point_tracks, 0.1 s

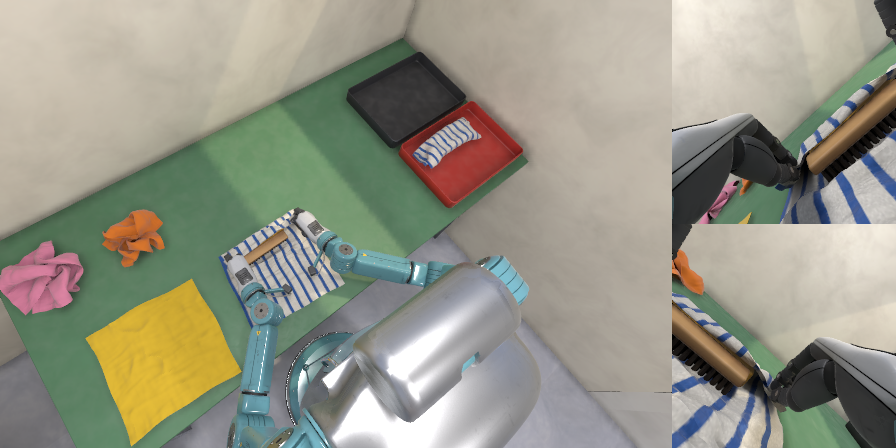R -126 -10 1194, -47 -13 88, -42 -84 -35, 0, tips 14 40 124, 22 50 126, 4 50 125. L -299 109 1119, -46 -13 88, 42 84 34, 0, tips 15 -36 126, 21 -48 125, 4 -46 125. Base. Camera 1939, 13 -39 -91
0: (310.6, 225.0, 1.089)
1: (296.4, 222.6, 1.198)
2: (293.4, 217.3, 1.191)
3: (0.014, 0.040, 0.124)
4: (0.022, 0.050, 0.126)
5: (0.004, 0.050, 0.125)
10: (243.5, 269.7, 1.014)
11: (234.8, 262.9, 1.122)
12: (231.3, 257.4, 1.115)
13: (0.015, -0.036, 0.126)
14: (0.021, -0.048, 0.125)
15: (0.004, -0.046, 0.125)
base: (0.000, 0.000, 0.000)

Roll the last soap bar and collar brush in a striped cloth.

0: (310.7, 225.0, 1.090)
1: (296.5, 222.6, 1.198)
2: (293.5, 217.2, 1.191)
3: (0.015, 0.044, 0.122)
4: (0.021, 0.050, 0.125)
5: (0.004, 0.053, 0.125)
10: (243.5, 269.7, 1.014)
11: (234.8, 262.9, 1.123)
12: (231.3, 257.4, 1.116)
13: (0.016, -0.045, 0.123)
15: (0.004, -0.050, 0.125)
